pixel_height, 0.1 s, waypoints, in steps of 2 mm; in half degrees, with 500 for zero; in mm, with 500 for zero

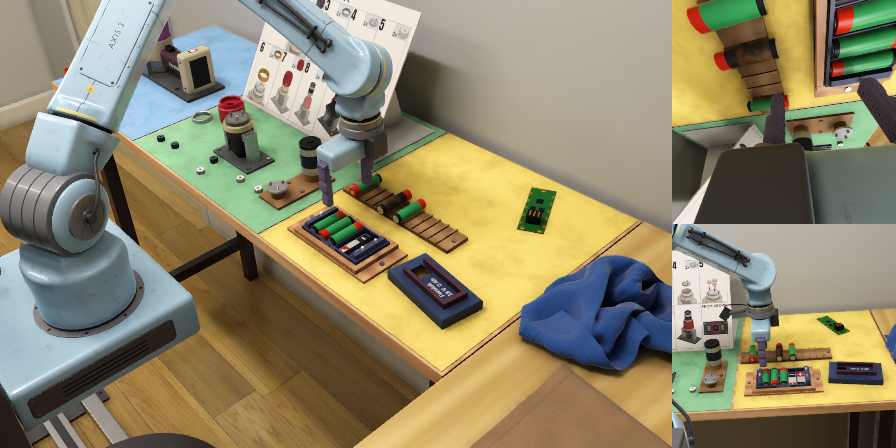R 5 646 983, 1 100 0, -76 1 -65, 72. Camera 1549, -4 60 80, 100 6 0

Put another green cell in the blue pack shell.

R374163451500500500500
